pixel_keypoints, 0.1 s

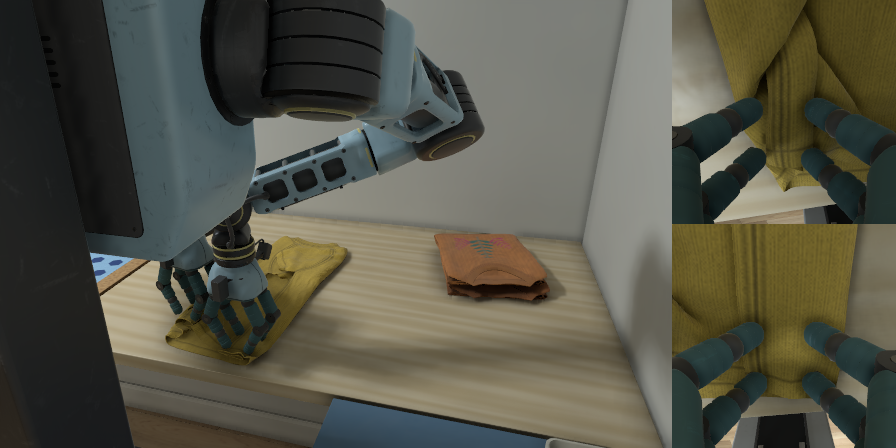R -144 174 758, 2 93 38, 92 13 -36, 24, tips 19 -20 132, 19 20 131, -19 20 131, -19 -19 131. L -238 135 821, 2 92 38, 87 18 -47, 25, tips 19 20 131, 19 -21 131, -19 -20 131, -19 20 131. Base. Camera 465, -2 -93 -38

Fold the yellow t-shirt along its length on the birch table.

R400565501397663500418671502t500499500i500500500m500499500r500500500 L349523501367624503350615500i500500500m500500500r500500500 B500500500
